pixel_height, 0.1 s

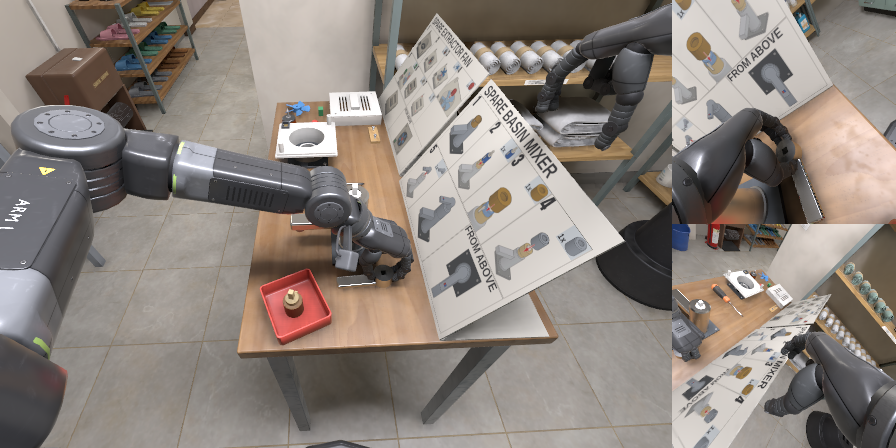R 304 216 377, 0 100 0, -28 0 96, 78, tips 15 0 125, 24 93 126, 7 93 125, -10 41 66, -22 39 59. L 89 521 348, 0 100 0, -99 0 -10, 28, tips 15 -23 124, 24 -67 125, 5 -67 125, -9 -40 58, -21 -40 53. Base. Head 13 46. Camera 549, -1 74 67, 100 1 0

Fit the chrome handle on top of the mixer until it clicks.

R574118333t500500500i500500500m500500500r500500500l500500500 L385262060496499499485t505462485i497520493m500521491r499499499l500499498 B500500500
